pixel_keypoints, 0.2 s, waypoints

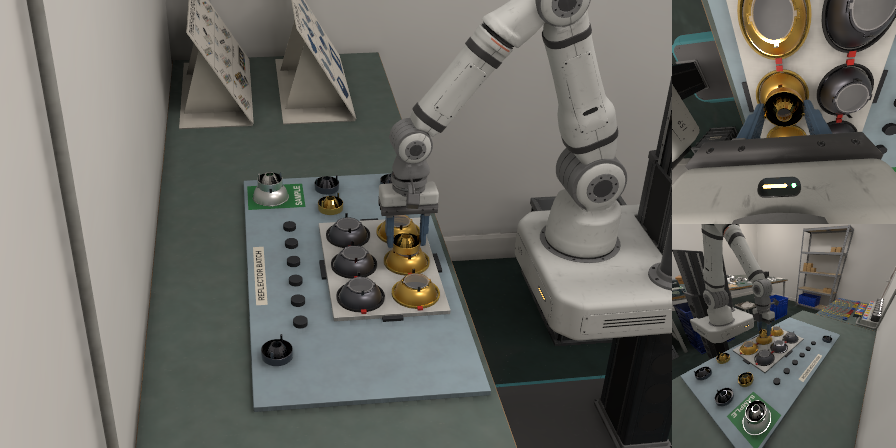R 141 31 1948, 0 84 54, -99 6 -9, 55. Base. Camera 1166, 0 -84 -54

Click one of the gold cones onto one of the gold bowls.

R572445500586520500555523501 B500500500
